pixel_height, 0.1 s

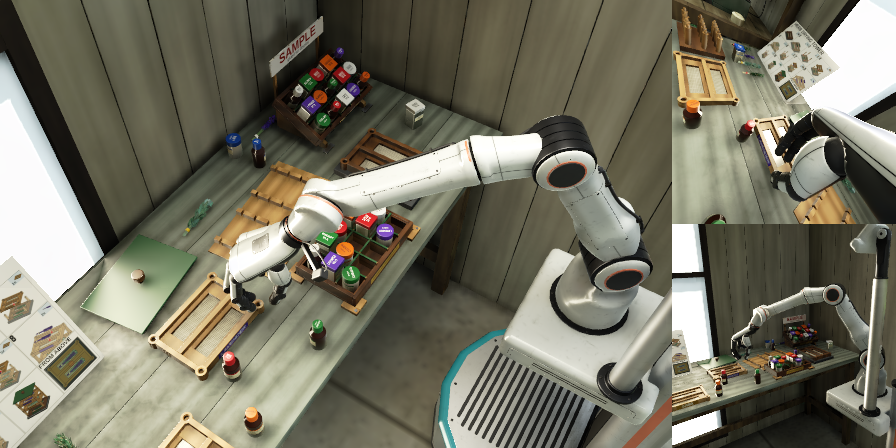R -160 1148 715, 0 100 0, -99 0 -10, 26, tips 21 43 176, 34 90 178, 9 90 178, -14 57 94, -30 55 85. Base. Camera 1288, -1 78 62, 100 1 0

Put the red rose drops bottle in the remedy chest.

R245318139500503501501t500500500i500500500m500500500r500500500l500500500 B500500500
